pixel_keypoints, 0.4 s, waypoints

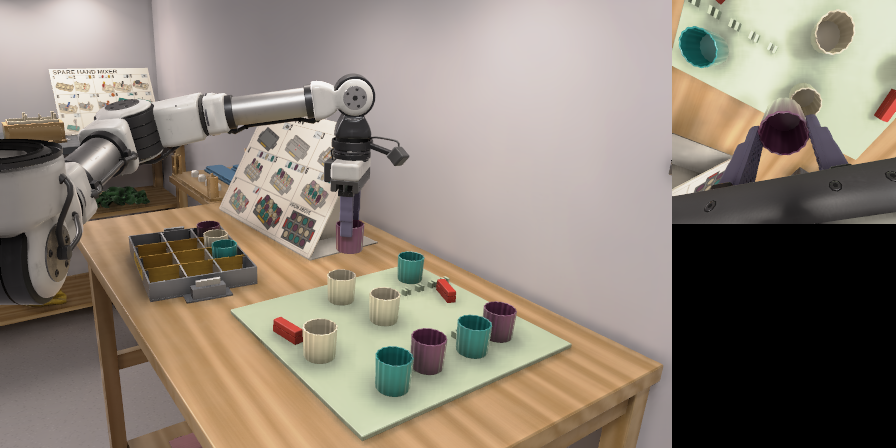R 24 1 1012, -2 94 33, -23 31 -92, 47. Base. Camera 467, 3 -95 -32

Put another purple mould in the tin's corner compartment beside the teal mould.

R436389536442478531429493539
